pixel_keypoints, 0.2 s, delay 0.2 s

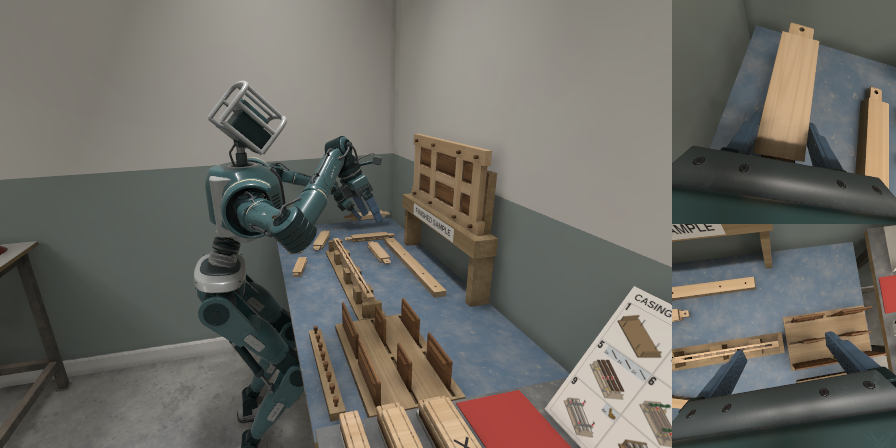R 101 -28 1105, 45 85 27, 25 17 -95, 110. L 112 -46 2014, 62 67 40, 24 32 -92, 60. Base. Camera 692, -3 -94 -33

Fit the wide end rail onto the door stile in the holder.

R515430500 L505458494520486498517479491
